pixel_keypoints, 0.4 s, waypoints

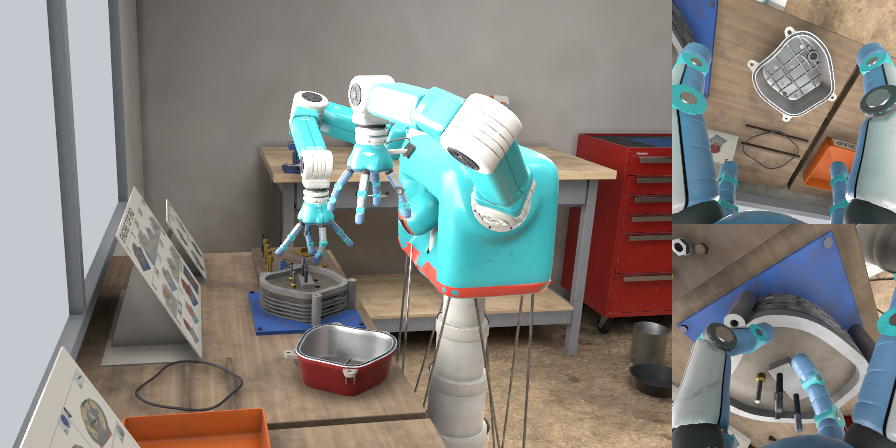R -50 67 1748, -2 97 25, 45 24 -86, 25, tips 0 -19 123, 95 0 110, 0 19 123, -95 0 110. L 62 -28 1362, -2 97 26, 96 9 -25, 126, tips 0 73 123, 73 0 123, 0 -73 123, -73 0 123. Base. Camera 1469, 3 -96 -26

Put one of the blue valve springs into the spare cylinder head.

R479461580477525577482531582t500500500i501500499m500499500r498500498 L534382500 B500500500
